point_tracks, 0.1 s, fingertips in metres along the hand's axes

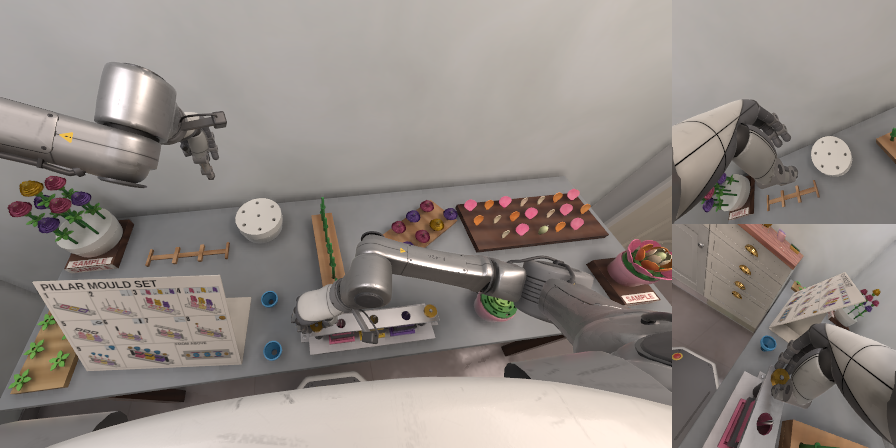R -47 239 648, 0 57 82, -100 4 -3, 22, tips 15 31 134, 26 68 136, 7 70 136, -11 47 60. L -265 -127 576, 0 56 83, 28 79 -54, 40, tips 14 -23 134, 25 -79 136, 6 -79 135, -11 -43 71. Base. Head -6 55. Camera 785, 0 -57 -82
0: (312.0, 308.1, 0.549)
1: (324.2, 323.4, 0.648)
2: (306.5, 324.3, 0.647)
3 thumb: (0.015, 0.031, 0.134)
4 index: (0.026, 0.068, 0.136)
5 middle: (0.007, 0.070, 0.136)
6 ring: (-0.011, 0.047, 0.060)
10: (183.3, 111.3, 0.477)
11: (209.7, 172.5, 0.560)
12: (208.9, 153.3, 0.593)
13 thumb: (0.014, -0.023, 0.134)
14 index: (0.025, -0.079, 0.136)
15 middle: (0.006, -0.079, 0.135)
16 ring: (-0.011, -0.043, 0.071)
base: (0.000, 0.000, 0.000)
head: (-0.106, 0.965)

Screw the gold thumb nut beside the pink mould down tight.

0: (311.5, 308.5, 0.548)
1: (320.6, 325.4, 0.645)
2: (309.7, 322.4, 0.649)
3 thumb: (0.016, 0.050, 0.129)
4 index: (0.025, 0.058, 0.133)
5 middle: (0.006, 0.060, 0.132)
6 ring: (-0.011, 0.046, 0.061)
10: (183.2, 111.3, 0.476)
11: (209.7, 172.5, 0.559)
12: (208.8, 153.2, 0.592)
